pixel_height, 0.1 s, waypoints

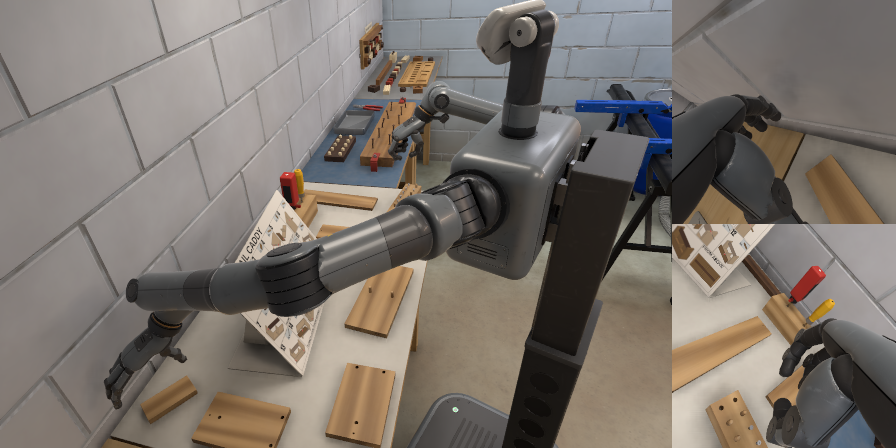R 169 661 1309, 0 100 0, -100 0 -7, 12, tips 17 27 107, 26 66 109, 6 44 75, -13 41 66. L -464 771 600, -5 100 0, 82 4 57, 96, tips 17 24 116, 30 -118 116, 6 -120 117, -19 -119 113. Base. Camera 892, -5 57 82, 100 8 0

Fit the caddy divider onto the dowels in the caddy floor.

R404157231499500499501t500499500i500500500m500500499r500500500 L159382079500499500500t500502499i500501501m500500500r500499500 B500500500
